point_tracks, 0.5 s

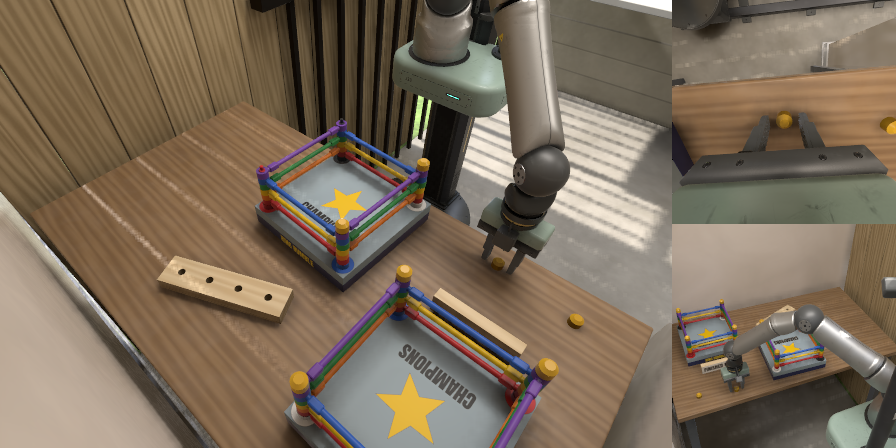R 314 69 783, 2 67 74, 74 49 -46, 42. Base. Camera 654, -2 -67 -74
0: (518.3, 216.4, 0.693)
1: (484.0, 250.4, 0.797)
2: (513.6, 267.6, 0.769)
base: (0.000, 0.000, 0.000)

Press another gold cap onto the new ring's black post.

0: (517.4, 218.6, 0.697)
1: (492.7, 257.7, 0.791)
2: (503.1, 263.7, 0.781)
